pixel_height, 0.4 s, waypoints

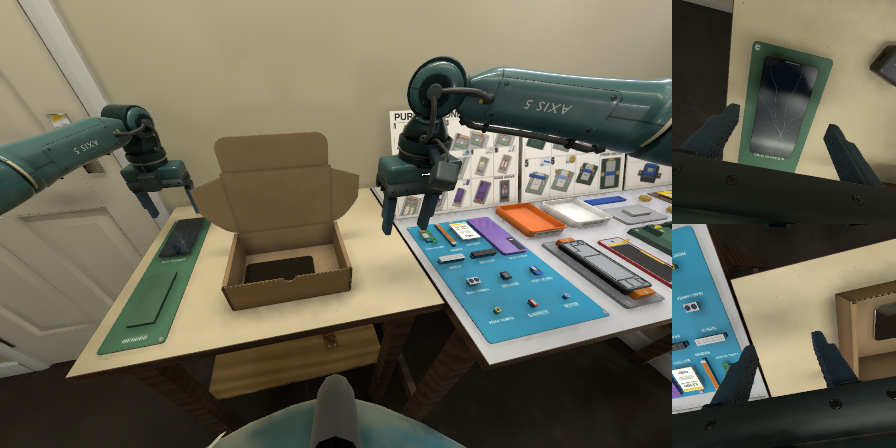R 123 245 313, 1 100 -1, -98 0 -21, 58. L -406 321 470, 0 100 0, 98 0 20, 90. Base. Head 0 38. Camera 400, 0 61 79, 100 0 0

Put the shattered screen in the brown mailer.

R404223155 L181230025500500500500
